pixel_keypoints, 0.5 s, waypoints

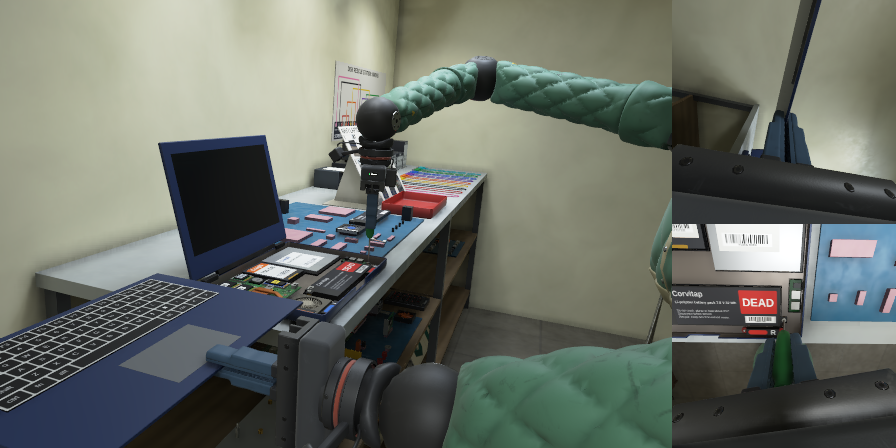R 73 -5 1057, -5 97 24, 13 -23 96, 17. L -113 135 501, -93 -13 35, 5 -97 -23, 3. Base. Camera 343, 6 -97 -23

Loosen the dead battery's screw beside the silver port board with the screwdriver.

R538411501537498511531495490 L497748501386689501386714499 B500500500
